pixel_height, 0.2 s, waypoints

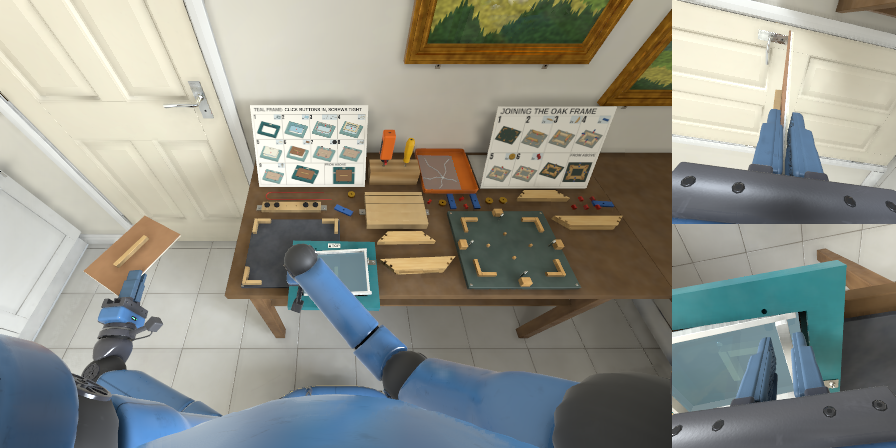R -79 803 347, 0 99 17, -100 0 -2, 20. L -502 677 311, -9 1 100, 1 100 -1, 10. Base. Head 0 55. Camera 856, 0 82 57, 100 0 0

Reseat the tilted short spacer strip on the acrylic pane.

R308284048494498493500 L136276180500500500490 B500500500 E499500
